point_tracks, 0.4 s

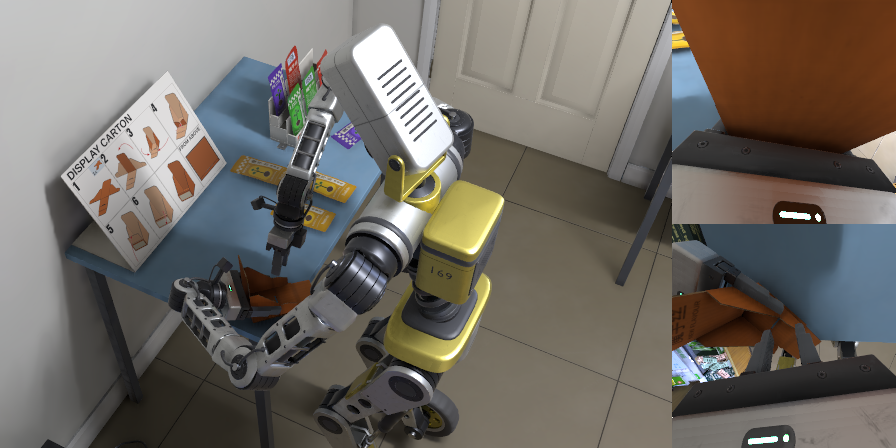R -131 96 1926, -18 80 57, 32 -50 80, 31. L -154 164 1927, 87 3 49, 32 72 -61, 83. Base. Camera 2363, 2 -66 -76
0: (286.3, 223.0, 1.858)
1: (274.4, 270.2, 1.906)
2: (282.7, 258.3, 1.947)
10: (220.4, 294.2, 1.868)
11: (275.0, 310.9, 1.895)
12: (262.9, 276.7, 1.958)
base: (0.000, 0.000, 0.000)

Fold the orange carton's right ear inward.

0: (289.3, 237.8, 1.894)
1: (277.6, 283.2, 1.945)
2: (284.4, 270.5, 1.985)
10: (220.5, 294.2, 1.868)
11: (274.9, 310.5, 1.896)
12: (263.1, 277.2, 1.958)
